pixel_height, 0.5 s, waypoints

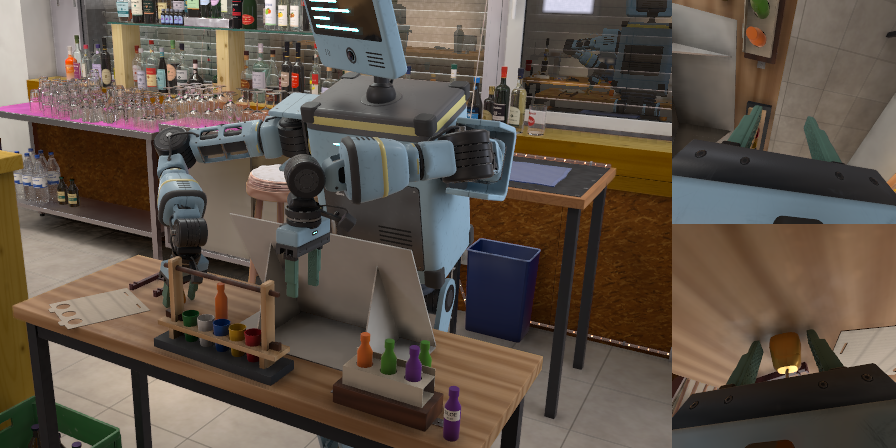R -390 775 1772, -23 94 25, -74 1 -68, 62. L -53 539 1302, -1 100 -1, -52 -2 -85, 60. Base. Camera 791, 0 31 95, 100 -1 0

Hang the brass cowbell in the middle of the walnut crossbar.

R178295022500500500469 L302284252 B500500500
